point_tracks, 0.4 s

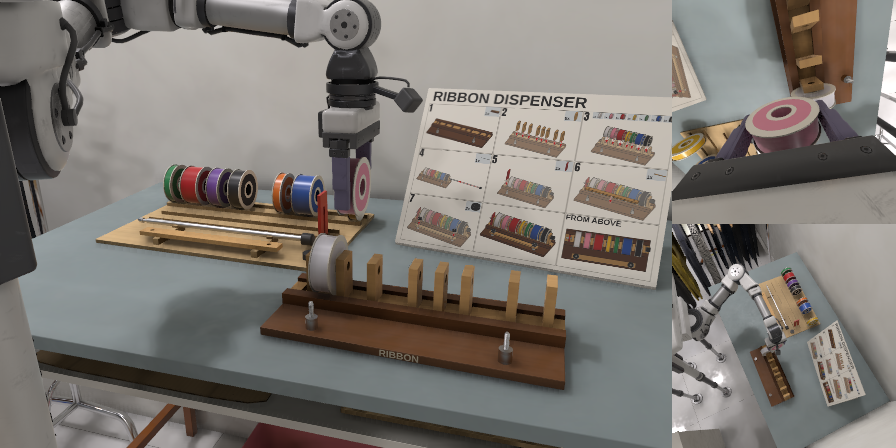R 24 -46 803, 2 94 34, -34 32 -88, 83. Base. Camera 383, -2 -94 -33
0: (351.5, 104.9, 0.763)
1: (363.0, 181.2, 0.848)
2: (340.1, 201.0, 0.757)
base: (0.000, 0.000, 0.000)

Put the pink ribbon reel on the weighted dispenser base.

0: (357.3, 129.8, 0.714)
1: (368.5, 208.7, 0.797)
2: (345.6, 231.9, 0.711)
